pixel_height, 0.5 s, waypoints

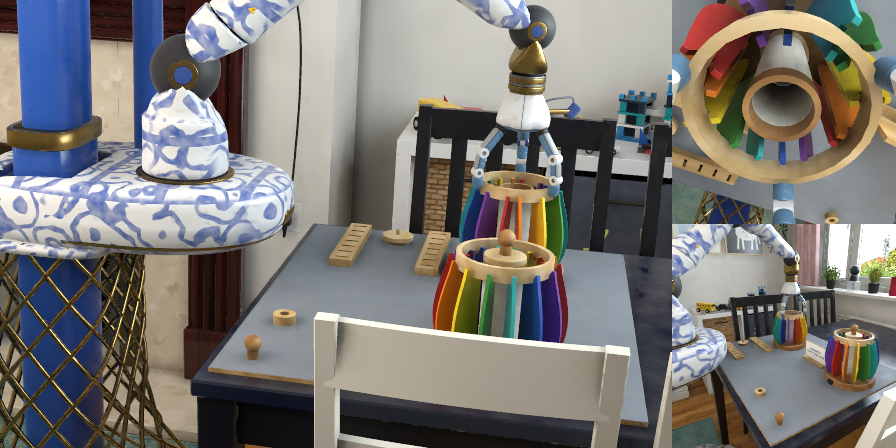R 322 458 1780, 0 100 1, -23 1 -97, 124, tips 0 -72 147, 59 34 147, -61 34 147. Base. Camera 640, 1 29 96, 100 -4 0

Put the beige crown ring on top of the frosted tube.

R516180180500500499506t500497500i502502500m497501500
